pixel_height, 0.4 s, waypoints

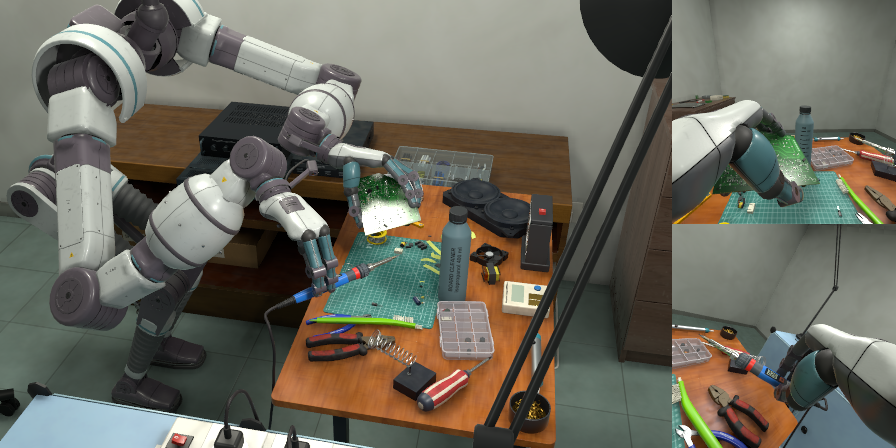R -43 782 1040, 22 91 -35, 38 -41 -83, 12, tips 22 40 153, 31 73 155, 6 73 155. L 83 784 1285, 31 74 -60, -93 37 -2, 95, tips 22 -3 154, 30 -116 155, 5 -120 154. Camera 937, -1 54 84, 100 2 0

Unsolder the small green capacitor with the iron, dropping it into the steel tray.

R325268162497492503488t504535486i498478491m501488495 L387175202529495481485t501474500i498517501m502517500
